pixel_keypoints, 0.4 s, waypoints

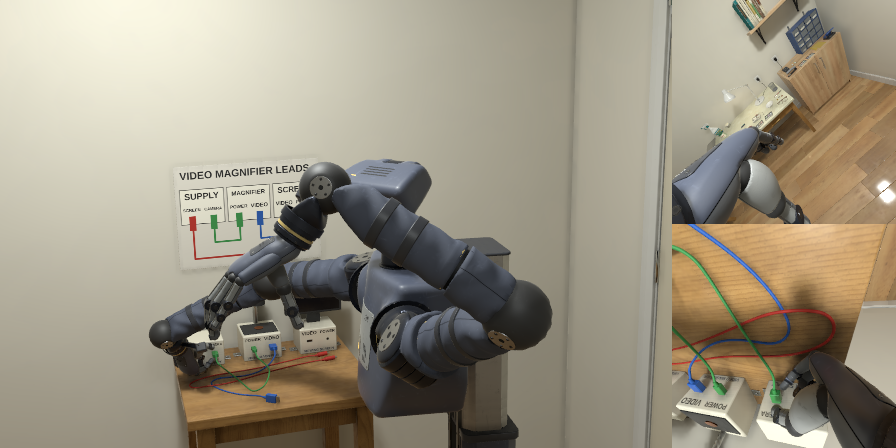R -347 361 2301, 45 -13 88, -9 98 18, 11, tips 14 28 124, 15 66 125, 6 42 72, -10 41 65, -22 39 58. L -114 144 1194, 3 98 21, 99 -6 11, 96, tips 15 12 123, 21 -106 124, 4 -106 125, -13 -107 122, -28 -104 102. Base. Camera 880, -3 -98 -21

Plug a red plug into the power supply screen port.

R343688492375663488371682491t500499501i500500500m500502502r500500501l501500502 L416528500 B500500500
